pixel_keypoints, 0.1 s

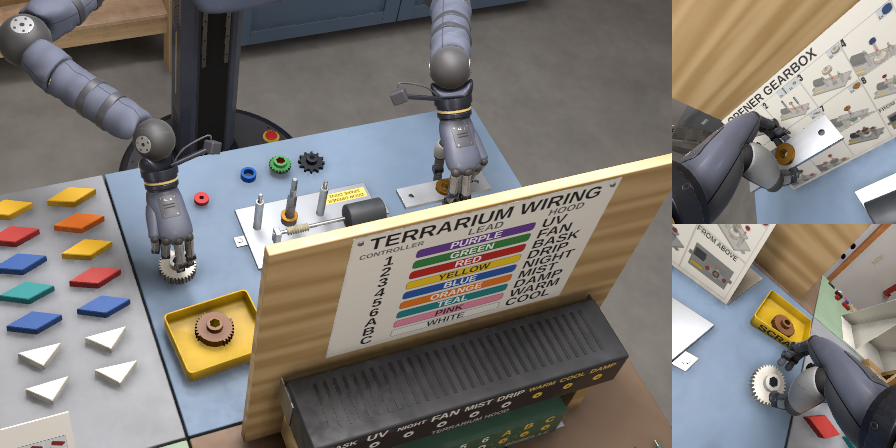R -289 50 1859, -13 62 78, 36 76 -54, 40, tips 15 19 124, 24 74 125, 7 74 125, -10 40 66, -21 39 60. L 195 -63 1821, -12 63 76, -37 -74 56, 39, tips 16 -19 124, 24 -72 126, 6 -73 125, -10 -43 56, -22 -42 51. Camera 1571, 13 -62 -78

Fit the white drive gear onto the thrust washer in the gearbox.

R342486507338530506346563507i500500500m500500500r500500499l500500500 L621376500602433497612459502t502480496i499510498m500508498r500500500l500500500
